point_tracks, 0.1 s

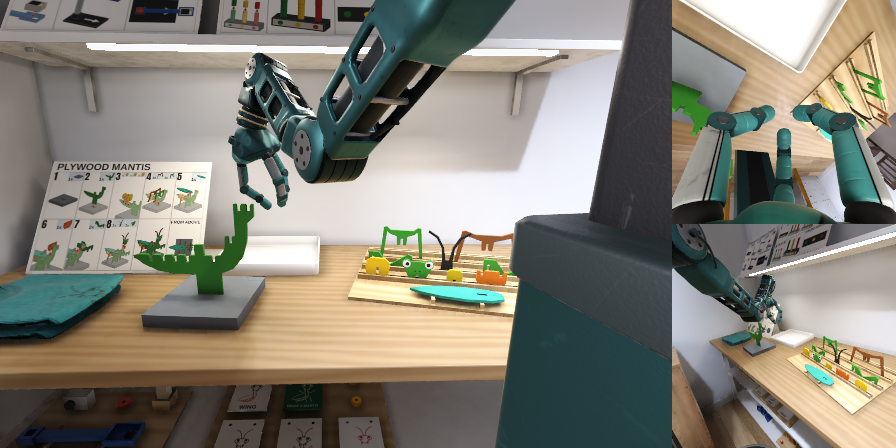R -127 -52 696, 31 90 32, 95 -32 -4, 26, tips 0 -21 152, 18 10 152, -18 11 152. Base. Camera 1073, 0 -97 -24
0: (253.5, 143.8, 0.657)
1: (265.5, 201.9, 0.696)
2: (285.6, 195.1, 0.695)
3: (0.000, -0.021, 0.152)
4: (0.018, 0.010, 0.152)
5: (-0.018, 0.011, 0.152)
base: (0.000, 0.000, 0.000)

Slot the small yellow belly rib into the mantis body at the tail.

0: (277.1, 155.2, 0.678)
1: (292.0, 210.5, 0.715)
2: (310.7, 202.9, 0.707)
5: (-0.019, 0.010, 0.152)
